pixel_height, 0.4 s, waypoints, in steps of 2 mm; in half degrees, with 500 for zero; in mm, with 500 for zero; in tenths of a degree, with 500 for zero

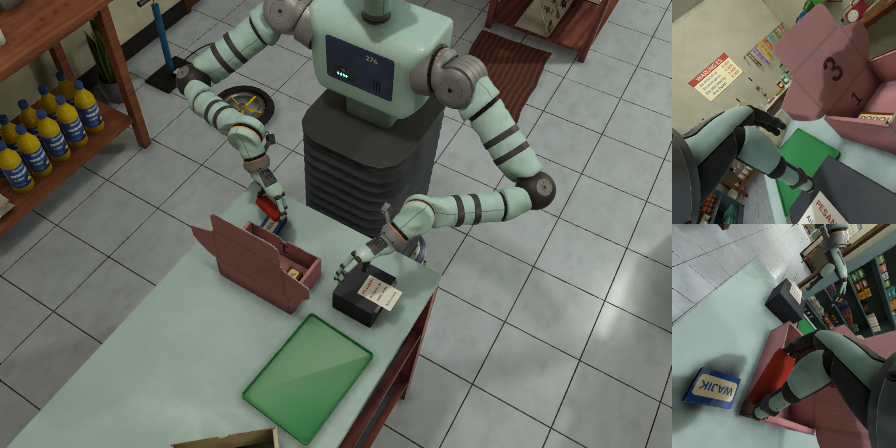R -143 1251 975, -13 99 -7, 66 3 -75, 75, tips 12 -8 104, 18 80 106, 4 80 106. L 56 1226 766, -37 90 -21, 71 42 56, 75, tips 13 4 105, 18 -83 106, 3 -83 106. Base. Camera 2180, 1 80 59, 100 -2 0

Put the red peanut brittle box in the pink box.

R272219464499549494486t501511503i500494501m500494500 L351272477500500500499t500500500i500501500m500500500 B500500500
